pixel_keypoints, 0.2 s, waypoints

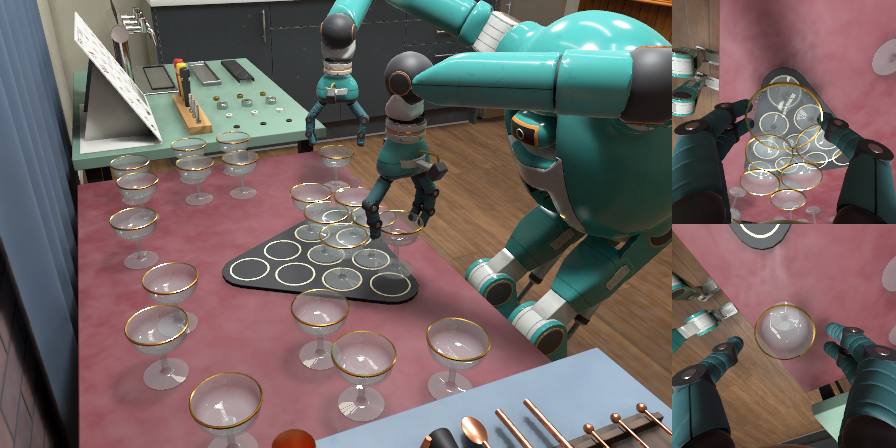R 2 -194 1250, -1 87 48, -99 -8 11, 91, tips 0 -55 145, 12 54 147, -12 54 147. L 101 -3 893, -1 87 50, -83 27 -50, 71, tips 0 46 145, 12 -42 146, -12 -42 147. Base. Camera 1290, 1 -87 -49

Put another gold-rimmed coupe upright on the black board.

R502296505526377502475370508t500499500i500500500m500500500 L565397505544510506577488503t500491499i500506500m500508500
